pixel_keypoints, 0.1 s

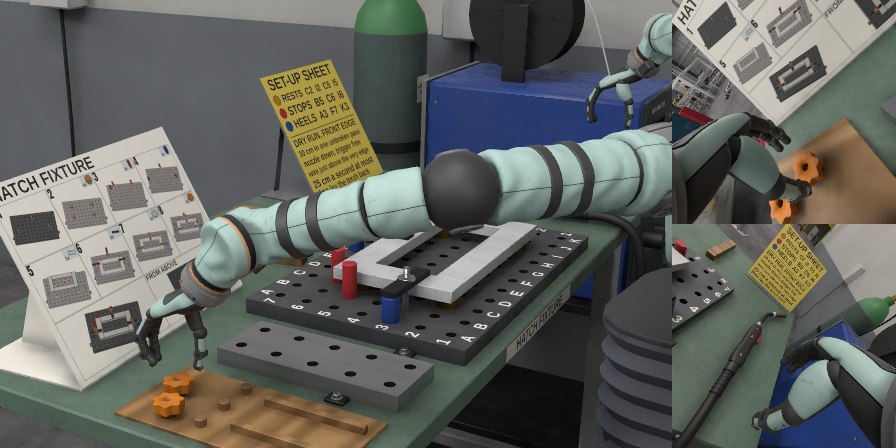R 542 -206 2004, 0 95 32, -74 -21 64, 64, tips 13 1 104, 18 78 105, 3 77 105. L -210 178 1330, 0 95 32, 95 9 -28, 49, tips 13 -9 105, 20 -71 106, 5 -70 105. Base. Camera 623, 0 -95 -32

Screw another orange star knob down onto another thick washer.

R776254500790349500751339500t500499500i500500500 L337573501363703501319694500t501501500i500500500m500499500 B500500500
